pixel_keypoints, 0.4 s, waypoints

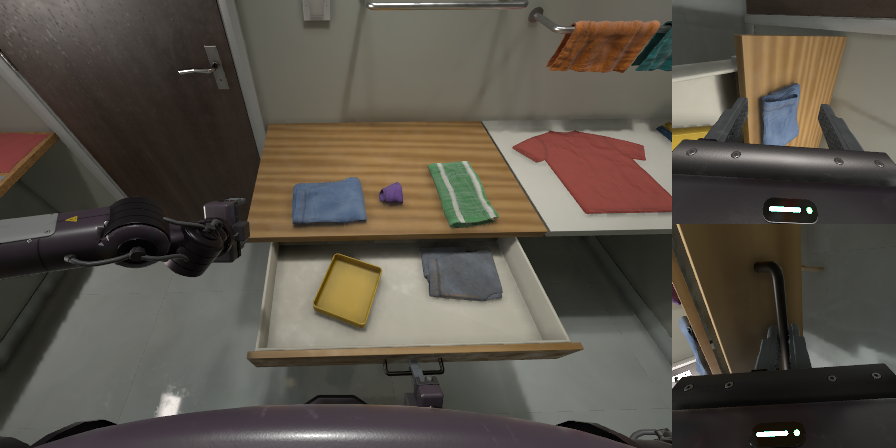R 194 361 684, -2 -31 95, 2 95 31, 10. L -214 -6 616, 0 -21 98, 0 -98 -21, 80. Base. Head 0 52. Camera 1451, 0 -61 -79

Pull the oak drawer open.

R594784500578703497576724504 L381515496403462496406527497 B500500499 E500500
